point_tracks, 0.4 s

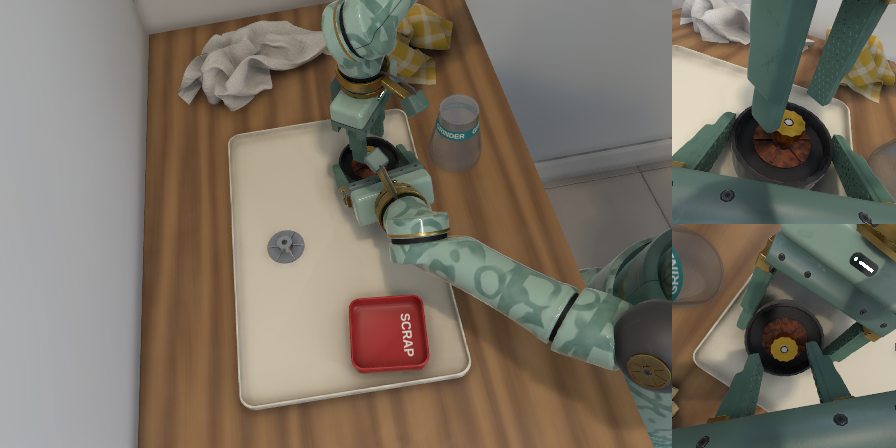R 48 -122 884, 10 52 85, -46 78 -43, 44. L 53 -94 921, -25 -53 81, 95 -31 9, 94. Base. Camera 766, -9 -53 -84
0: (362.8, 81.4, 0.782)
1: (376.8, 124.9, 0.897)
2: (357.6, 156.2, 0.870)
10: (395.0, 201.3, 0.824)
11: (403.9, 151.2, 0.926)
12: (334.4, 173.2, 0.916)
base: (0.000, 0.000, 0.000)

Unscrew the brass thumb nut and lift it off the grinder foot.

0: (363.1, 82.2, 0.784)
1: (376.8, 125.8, 0.900)
2: (357.4, 156.7, 0.872)
10: (395.2, 201.3, 0.823)
11: (401.0, 152.0, 0.925)
12: (337.6, 172.0, 0.915)
